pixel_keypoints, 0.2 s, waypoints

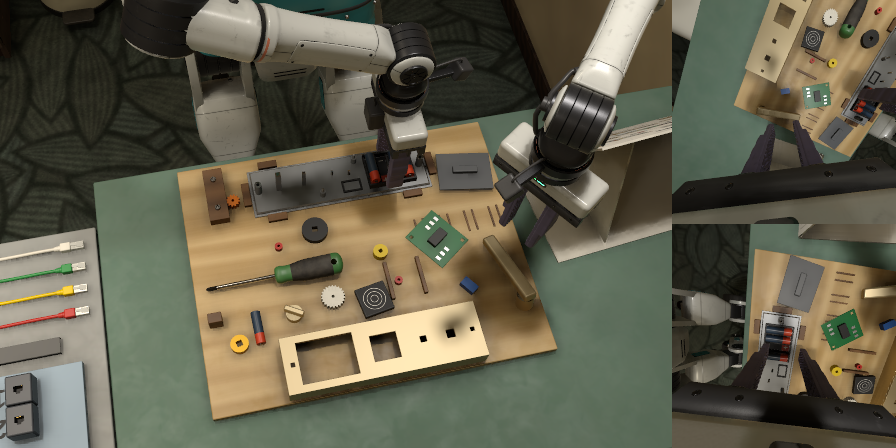R 82 -95 1213, -3 45 89, 20 88 -43, 55. L 252 3 1076, -3 45 89, -72 -63 29, 34. Base. Camera 1904, 3 -45 -89

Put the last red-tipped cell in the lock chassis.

R541368482530400485541468483 L706437500668483500699521500
